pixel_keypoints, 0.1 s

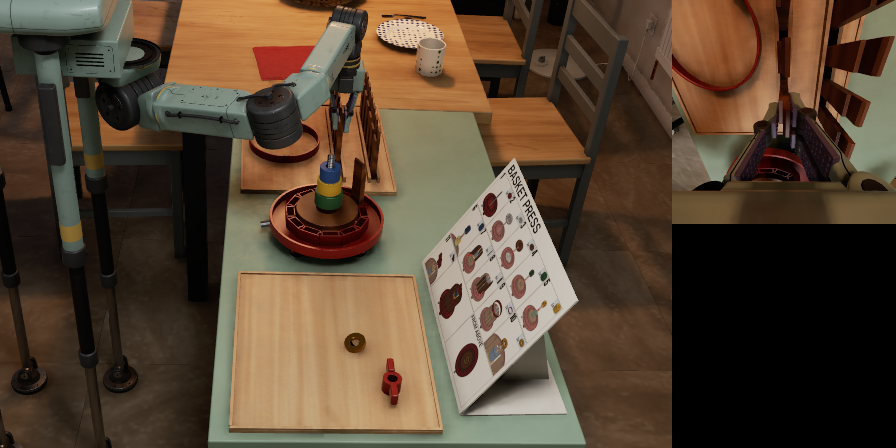R 11 -237 2123, -7 80 59, 100 2 9, 11. Base. Camera 1187, 7 -80 -59

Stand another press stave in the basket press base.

R509260490500330491509331490
